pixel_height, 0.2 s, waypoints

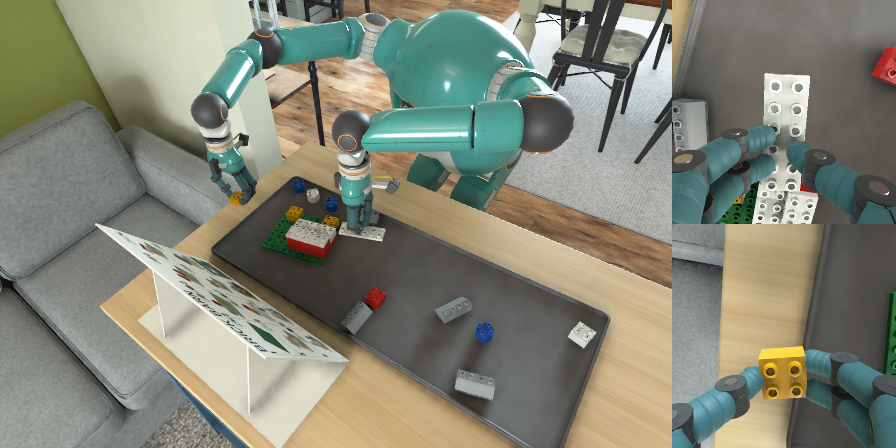R -302 702 786, 0 100 0, 90 0 -44, 25, tips 0 -22 145, 12 20 146, -12 21 145. L -7 671 635, 1 100 0, -29 0 -96, 7, tips 0 11 146, 12 -14 147, -12 -13 147. Base. Camera 775, -6 72 69, 100 8 0

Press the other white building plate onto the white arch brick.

R236194073500500500485t500531485i500474488m500477491 L332216103500508501493t500489495i500509497m500511496 B500500500
